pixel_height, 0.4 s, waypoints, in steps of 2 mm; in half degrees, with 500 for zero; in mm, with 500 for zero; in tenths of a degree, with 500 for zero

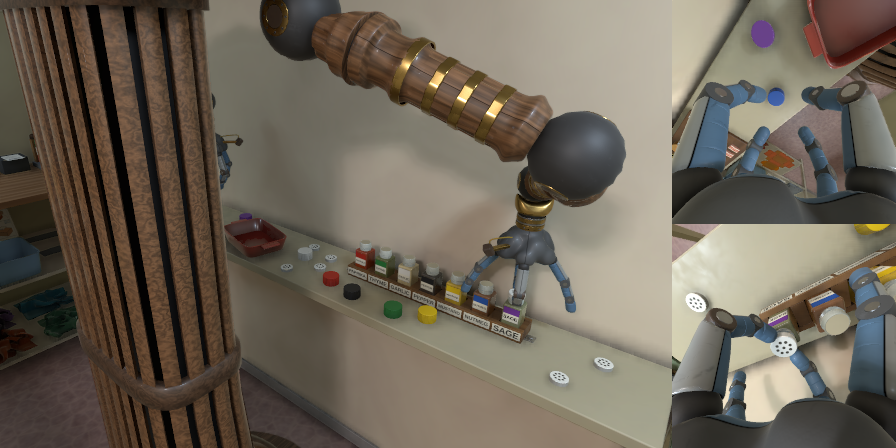R 430 571 929, 0 100 1, 36 -1 93, 34, tips 0 -26 163, 116 0 177, 0 27 163, -116 0 177. L -442 495 1569, 0 100 0, 77 0 -64, 75, tips 0 47 179, 47 0 179, 0 -47 179, -47 0 179. Base. Camera 1531, 0 39 92, 100 -1 0

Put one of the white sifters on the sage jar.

R516290487500500500505t500498500i500500500m500502500r500500500 L211181518t500500500i500500500m500500500r500500500 B500500500
